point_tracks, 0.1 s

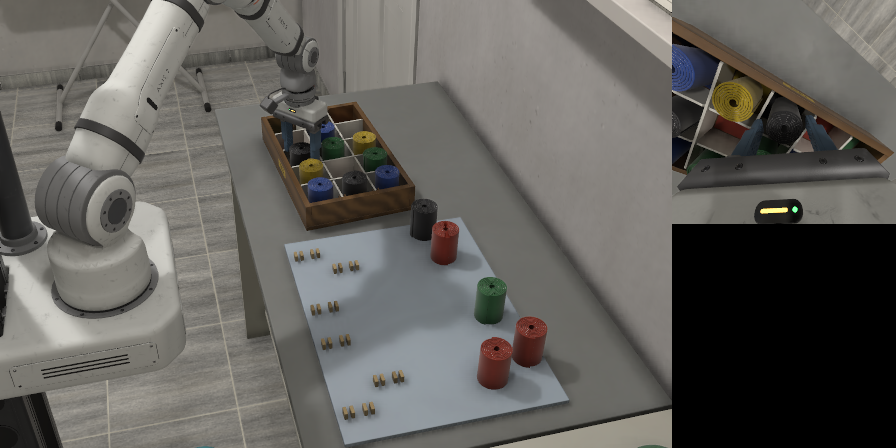R -73 -157 1792, 2 80 60, -80 -35 48, 61. Base. Camera 1804, -1 -80 -60
0: (298.5, 98.9, 1.720)
1: (315.9, 154.9, 1.773)
2: (286.1, 143.2, 1.812)
base: (0.000, 0.000, 0.000)

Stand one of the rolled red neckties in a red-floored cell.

0: (298.4, 97.2, 1.718)
1: (315.9, 153.4, 1.771)
2: (286.0, 141.7, 1.810)
